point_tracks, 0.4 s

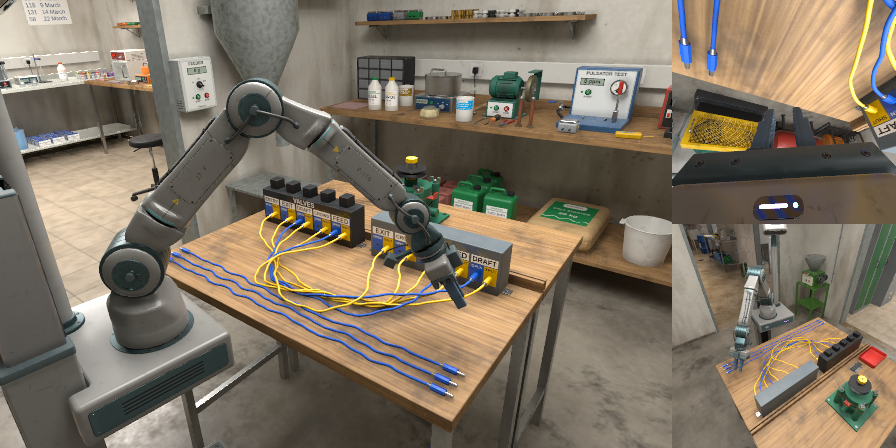R 261 156 984, 52 80 31, 11 -42 90, 22. Base. Camera 664, -4 -91 -41
0: (432.0, 252.8, 0.947)
1: (459.1, 302.5, 0.965)
2: (456.6, 291.3, 1.003)
base: (0.000, 0.000, 0.000)

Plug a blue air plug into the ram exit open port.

0: (427.0, 271.2, 0.924)
1: (451.3, 326.8, 0.927)
2: (455.4, 315.1, 0.962)
